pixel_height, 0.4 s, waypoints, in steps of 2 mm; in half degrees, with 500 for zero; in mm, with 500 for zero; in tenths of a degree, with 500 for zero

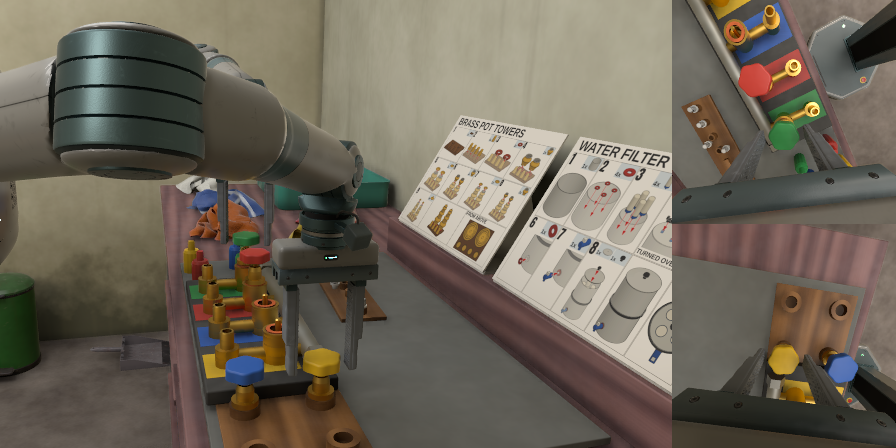R -5 380 743, 0 100 0, -96 -1 -29, 70. L -159 321 1120, 0 100 0, -100 0 2, 70. Base. Camera 1277, 1 25 97, 100 -4 0

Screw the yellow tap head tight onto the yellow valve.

R321360449500500500458 L245237478500500500460 B500500500
